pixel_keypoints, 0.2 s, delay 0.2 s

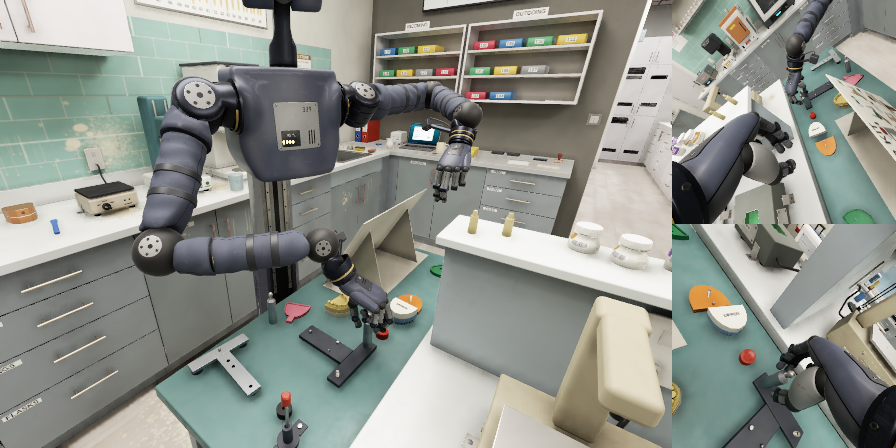R 73 227 709, -2 92 39, 98 10 -19, 27, tips 15 26 125, 24 67 125, 6 68 125, -10 40 66, -22 39 59. L 284 -76 834, -1 92 39, 50 -33 80, 16, tips 15 -32 124, 23 -62 125, 6 -63 125, -10 -40 66, -21 -39 59. Base. Camera 566, 1 -92 -39

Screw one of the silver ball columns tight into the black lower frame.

R536579496526651478540642517t500500500i500500500m500499500r500500500l500500500 L611388500606453496603458504t500500500i500500500m500500500r500500500l500500500 B500500500
